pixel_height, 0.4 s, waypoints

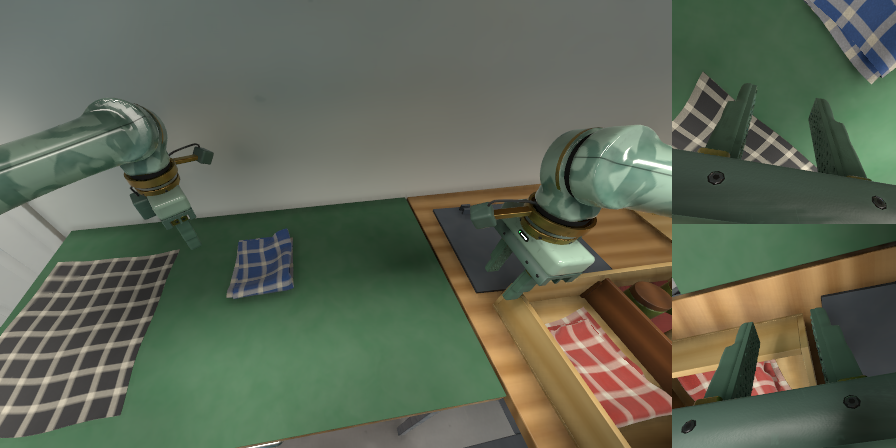R 266 363 230, 0 100 0, -14 0 99, 41. L -283 380 340, 0 100 0, 63 0 -78, 42. Base. Head -10 46. Camera 492, 0 72 69, 100 0 0

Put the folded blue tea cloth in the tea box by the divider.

R413272118504500501505 L145247118500468500505
